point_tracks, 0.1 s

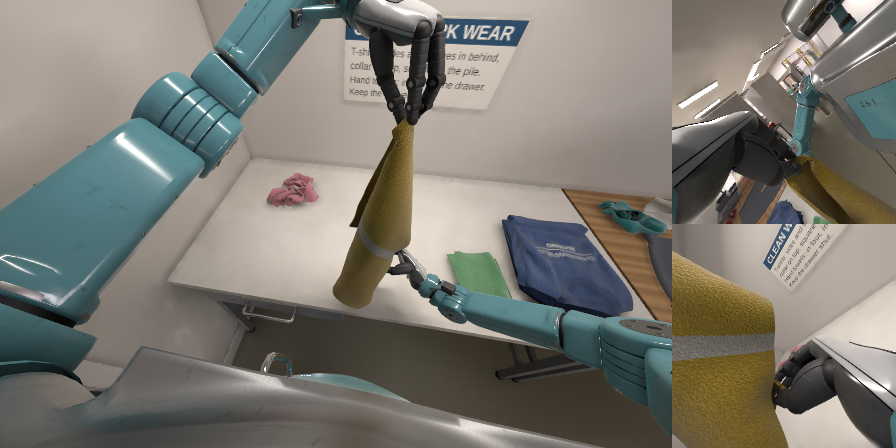R 102 95 602, -100 -4 4, 5 -76 64, 9, tips 15 35 124, 21 59 125, 4 59 125. L 99 -146 293, 28 82 49, -61 -24 76, 0, tips 21 -35 125, 22 -51 126, 5 -45 124. Base. Head 10 50. Camera 1533, 0 -64 -77
0: (418.0, 260.4, 0.598)
1: (373.2, 263.1, 0.593)
2: (372.6, 253.6, 0.612)
3: (0.015, 0.035, 0.124)
4: (0.021, 0.059, 0.125)
5: (0.004, 0.059, 0.125)
10: (397.6, -11.3, 0.234)
11: (404.6, 112.3, 0.301)
12: (417.8, 110.3, 0.286)
13: (0.021, -0.035, 0.125)
14: (0.022, -0.051, 0.126)
15: (0.005, -0.045, 0.124)
base: (0.000, 0.000, 0.000)
head: (0.176, 0.873)

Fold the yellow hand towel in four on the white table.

3: (0.015, 0.034, 0.124)
4: (0.021, 0.058, 0.125)
10: (397.6, -11.5, 0.234)
11: (404.6, 112.2, 0.301)
12: (417.7, 110.2, 0.286)
13: (0.020, -0.073, 0.106)
14: (0.018, -0.023, 0.111)
15: (0.005, -0.034, 0.118)
